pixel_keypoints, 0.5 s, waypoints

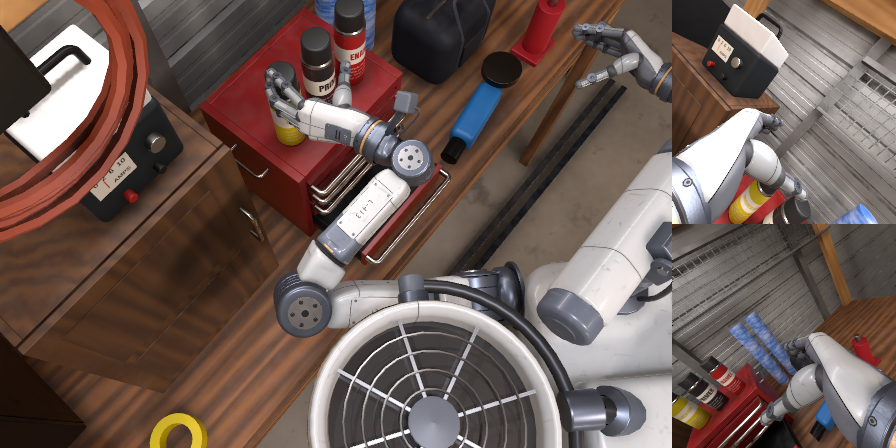R 461 -316 1075, -93 3 36, 8 -96 28, 96, tips 15 -12 123, 21 106 124, 4 106 125, -13 107 122, -28 104 102. L -41 -234 885, -27 -82 51, 96 -20 19, 96, tips 15 12 123, 21 -106 124, 4 -106 125, -13 -107 122, -28 -104 102. Camera 1432, -3 -36 -93

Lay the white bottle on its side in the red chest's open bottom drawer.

R815234497 L493356495508262495436279495
